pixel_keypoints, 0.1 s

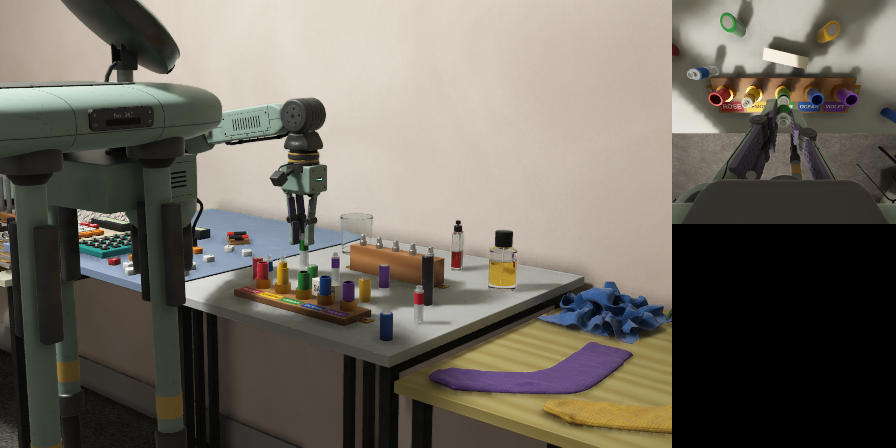R -65 24 1765, 0 98 20, 75 13 -65, 16. Base. Camera 512, 0 -98 -19

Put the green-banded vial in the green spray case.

R467430500464516497471519503 B500500500
